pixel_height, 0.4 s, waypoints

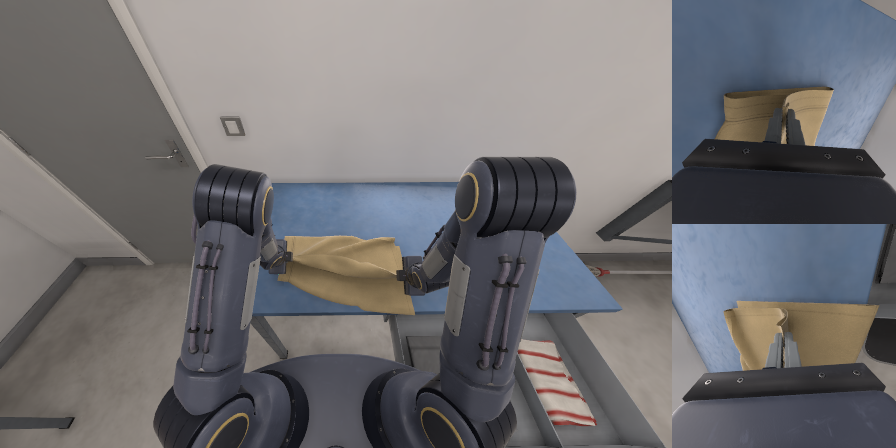R 227 679 371, -1 87 49, 1 49 -87, 2. L -191 710 456, 0 87 49, -1 -49 87, 6. Base. Camera 959, 0 75 66, 100 0 0

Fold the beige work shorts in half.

R402284255504500500498 L284263235504500501500 B500500500
